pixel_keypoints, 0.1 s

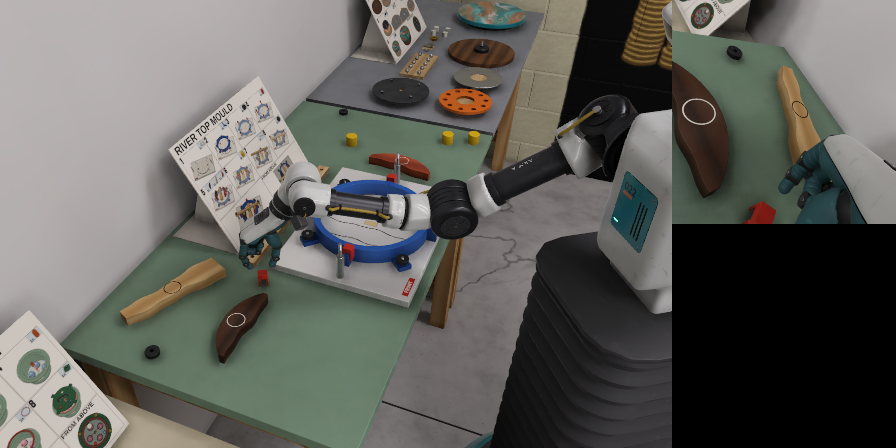R -168 87 1363, 1 79 61, -99 10 -12, 20, tips 15 23 124, 15 72 125, 6 44 74, -10 40 66, -22 39 60. Base. Camera 970, -1 -79 -61

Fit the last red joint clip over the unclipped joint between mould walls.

R420494502431556502417559502t500500500i500500500m500500500r500500500l500500500 B500500500
